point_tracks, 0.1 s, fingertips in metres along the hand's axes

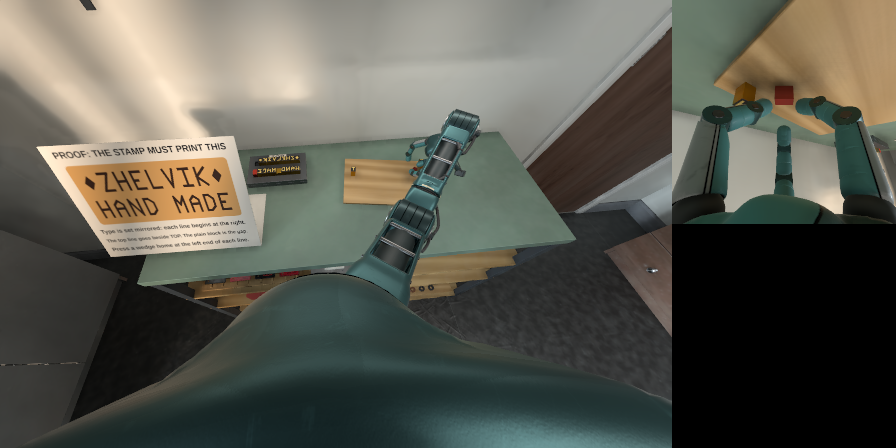R 265 -202 757, -37 14 92, -91 16 -39, 33, tips 0 -24 152, 21 12 153, -22 13 153. Base. Camera 599, 0 -51 -86
0: (442.0, 147.3, 0.646)
1: (419.4, 162.9, 0.767)
2: (407.3, 163.8, 0.747)
3 thumb: (0.000, -0.024, 0.152)
4 index: (0.021, 0.012, 0.153)
5 middle: (-0.022, 0.013, 0.153)
base: (0.000, 0.000, 0.000)

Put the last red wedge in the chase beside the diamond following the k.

0: (440.9, 149.5, 0.653)
1: (418.2, 164.6, 0.773)
2: (407.0, 165.6, 0.754)
3 thumb: (0.000, -0.022, 0.153)
4 index: (0.018, 0.010, 0.153)
5 middle: (-0.019, 0.011, 0.153)
